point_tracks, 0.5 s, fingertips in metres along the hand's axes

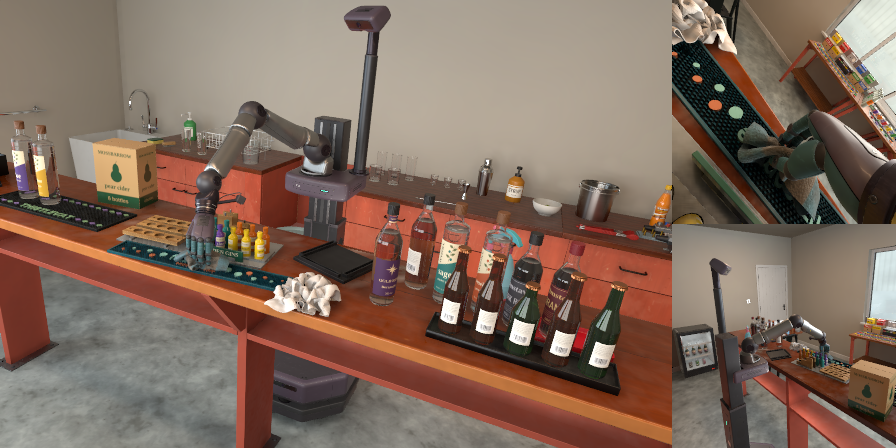R -389 107 1422, -9 93 35, 5 36 -93, 8, tips 22 32 125, 22 57 126, 4 53 126, -13 47 122, -27 50 109. Base. Camera 674, 9 -93 -35
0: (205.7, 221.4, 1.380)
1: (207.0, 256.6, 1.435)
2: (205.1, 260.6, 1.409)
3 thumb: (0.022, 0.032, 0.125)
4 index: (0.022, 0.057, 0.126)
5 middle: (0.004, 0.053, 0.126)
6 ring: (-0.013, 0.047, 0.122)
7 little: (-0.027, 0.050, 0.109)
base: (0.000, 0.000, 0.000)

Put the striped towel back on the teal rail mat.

0: (205.0, 212.1, 1.369)
1: (208.3, 244.2, 1.451)
2: (202.5, 255.7, 1.372)
3 thumb: (0.015, 0.003, 0.124)
4 index: (0.021, 0.087, 0.126)
5 middle: (0.004, 0.090, 0.125)
6 ring: (-0.015, 0.086, 0.123)
7 little: (-0.029, 0.086, 0.110)
